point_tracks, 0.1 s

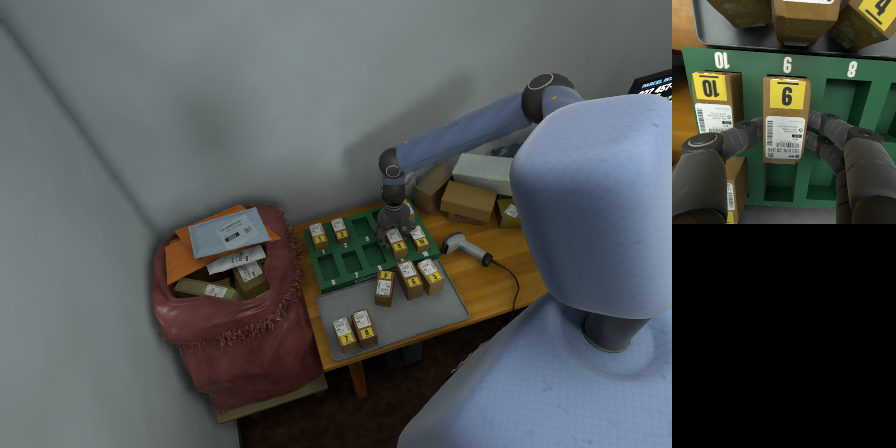R 209 53 1508, 11 63 77, -95 28 -9, 43, tips 0 -33 176, 15 33 178, -15 33 178. Base. Camera 2034, -11 -63 -77
0: (393.2, 216.4, 1.415)
1: (401.8, 235.3, 1.510)
2: (385.1, 240.4, 1.505)
3: (0.000, -0.033, 0.176)
4: (0.015, 0.033, 0.178)
5: (-0.015, 0.033, 0.178)
base: (0.000, 0.000, 0.000)

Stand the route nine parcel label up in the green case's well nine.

0: (393.5, 216.7, 1.415)
1: (400.2, 236.1, 1.510)
2: (387.3, 240.0, 1.505)
3: (0.000, -0.027, 0.175)
4: (0.015, 0.028, 0.176)
5: (-0.015, 0.027, 0.177)
